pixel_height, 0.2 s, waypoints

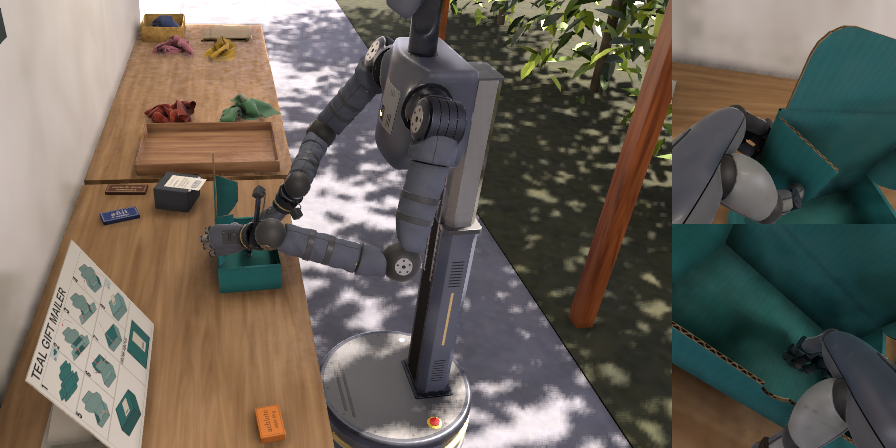R -147 1040 1512, 8 99 7, -98 9 -19, 90, tips 15 -6 124, 21 100 125, 4 98 125, -13 99 122, -27 98 106. L -245 899 1368, -16 58 80, 98 0 19, 29, tips 15 -26 123, 21 -69 125, 4 -71 125, -12 -71 121, -28 -70 109. Base. Camera 1062, 3 53 85, 100 -5 0

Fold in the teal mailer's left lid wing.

R266251012501500495505t500500501i500500500m502511501r500499500l500502499 L219232160500498499475t501484496i500515496m500508498r500502500l500504500 B500500500
